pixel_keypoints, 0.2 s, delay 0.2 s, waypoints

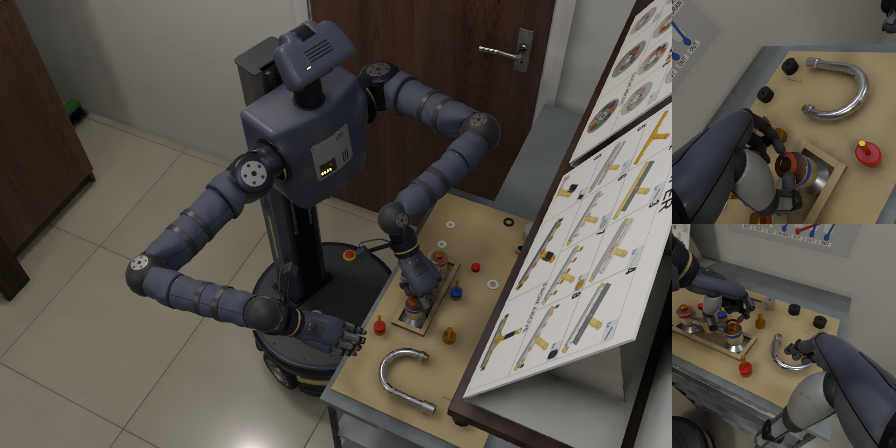R 2 227 1640, 25 18 95, 92 25 -29, 96, tips 15 -12 123, 21 106 124, 4 106 125, -13 107 122, -28 104 102. L 187 184 1737, 7 63 77, -55 -62 56, 17, tips 17 -22 107, 18 -62 109, 6 -45 63, -10 -43 56, -22 -42 51. Base. Camera 1556, -7 -63 -77

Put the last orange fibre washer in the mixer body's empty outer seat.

R486647500t500500500i500500500r500500500 L578577507576615504581624509t500496498i501507497m500501500r500500500l500500500 B501500499
